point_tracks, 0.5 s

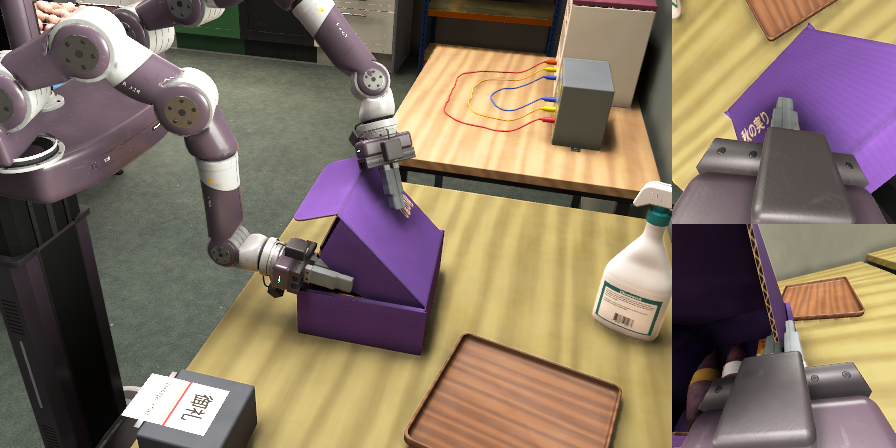R 19 98 1115, 95 27 -16, -29 53 -80, 7. L 111 -39 1178, 23 97 11, -93 25 -27, 0. Base. Camera 1659, 2 -85 -52
0: (281.7, 259.8, 1.135)
1: (348.2, 274.8, 1.126)
2: (343.9, 284.0, 1.105)
10: (380.9, 137.4, 1.165)
11: (390.3, 202.9, 1.175)
12: (400.2, 200.3, 1.181)
base: (0.000, 0.000, 0.000)

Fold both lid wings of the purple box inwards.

0: (264.7, 254.8, 1.142)
1: (332.4, 266.1, 1.140)
2: (324.6, 281.7, 1.103)
10: (381.0, 137.3, 1.165)
11: (390.4, 202.8, 1.176)
12: (400.3, 200.2, 1.181)
